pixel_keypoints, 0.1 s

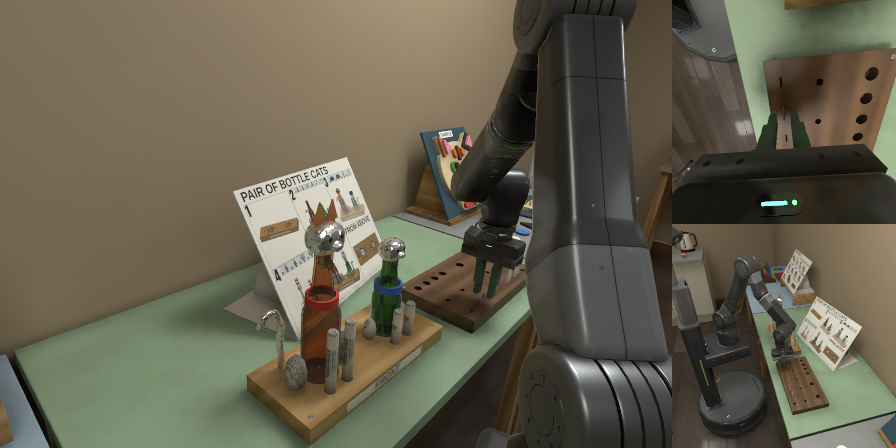R 313 138 873, -5 94 35, -73 -27 63, 18. Base. Camera 483, 5 -94 -35

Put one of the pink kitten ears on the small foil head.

R655525505654608505637598505 B500500500
